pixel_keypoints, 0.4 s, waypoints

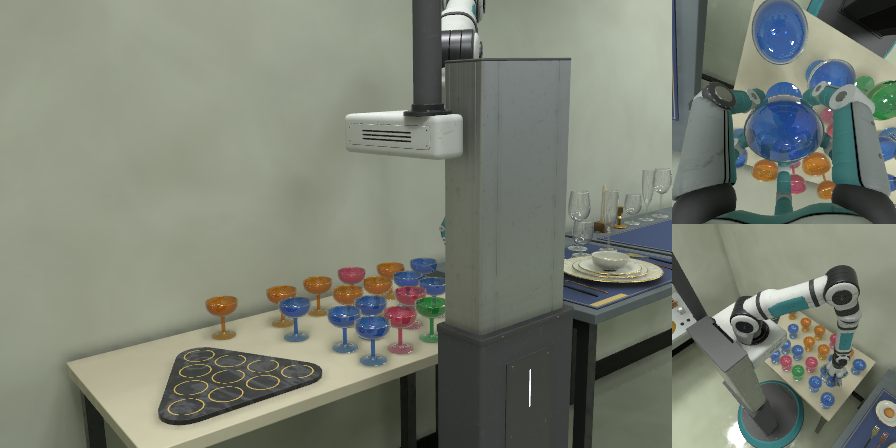R 368 60 1906, 4 98 20, -99 6 -9, 78, tips 0 -48 146, 45 -14 146, 27 38 146, -28 38 146, -44 -15 146. Base. Camera 1398, -3 -98 -20

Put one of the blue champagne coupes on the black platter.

R610455462625518462596520462t500511497i482505495m489486495r512485495l516505495 B500500500
